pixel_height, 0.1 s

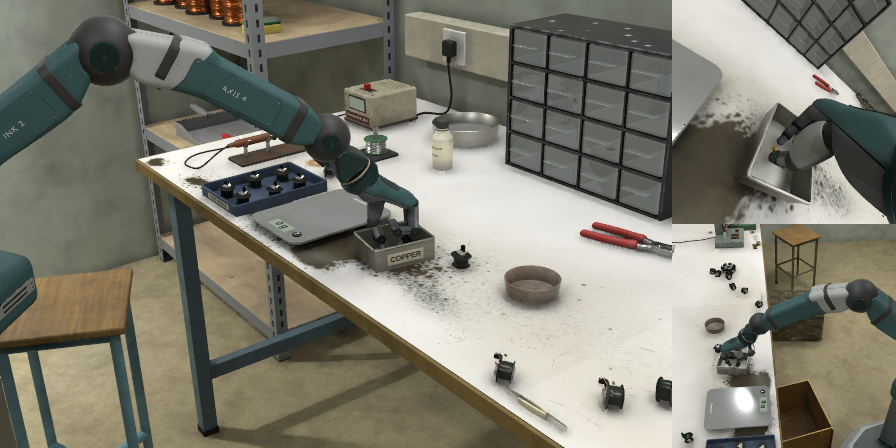R 68 635 1349, -2 100 0, 97 2 24, 5, tips 15 32 124, 16 61 125, 6 44 74. Camera 656, -2 40 92, 100 5 0

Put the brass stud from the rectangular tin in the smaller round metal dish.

R393246017500500500501t500500500i500501500m500500499
